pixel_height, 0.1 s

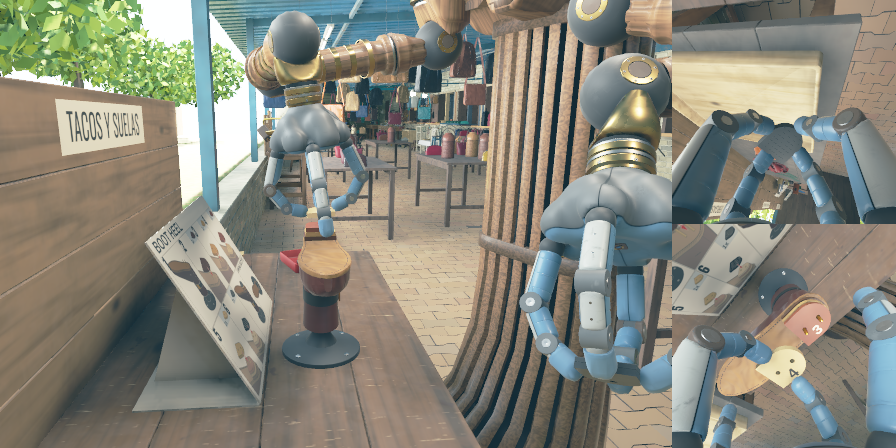R -24 156 802, 15 99 2, 99 -15 8, 40, tips 0 -33 164, 115 0 177, 0 27 163, -115 0 177. L 233 204 368, -24 81 -53, 62 55 55, 44, tips 0 31 177, 30 0 178, 0 -32 178, -29 0 178. Camera 433, 0 22 98, 100 0 0

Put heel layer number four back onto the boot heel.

R320209276500499501485t500506497i500500500m500488492r500500500 L611365229500500500485t499487493i489498495m499525486r513498494
